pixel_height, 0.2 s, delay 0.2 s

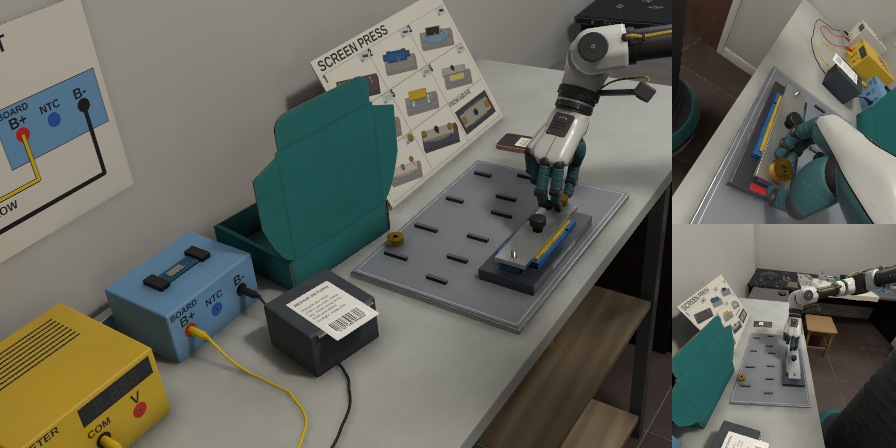R 284 701 1139, 0 100 1, -68 0 -73, 31, tips 15 24 124, 24 70 125, 6 70 126, -10 40 65, -22 39 59. Base. Camera 771, -6 53 85, 99 12 0

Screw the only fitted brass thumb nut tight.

R559196069499428500499t500500500i499500500m500499500r500500499l500500500 B500500500
